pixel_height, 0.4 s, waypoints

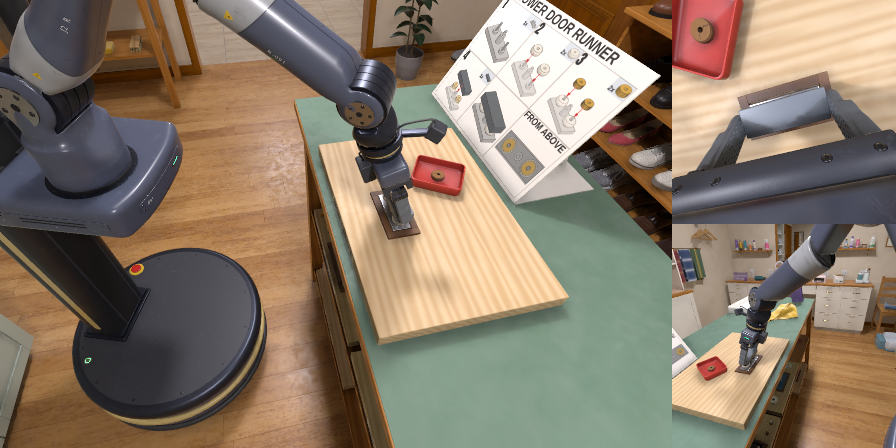R 118 490 478, 32 94 8, 22 0 -97, 89. Base. Camera 567, 1 77 64, 100 -2 0

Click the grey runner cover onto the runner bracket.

R394199067500500500492 B500500500
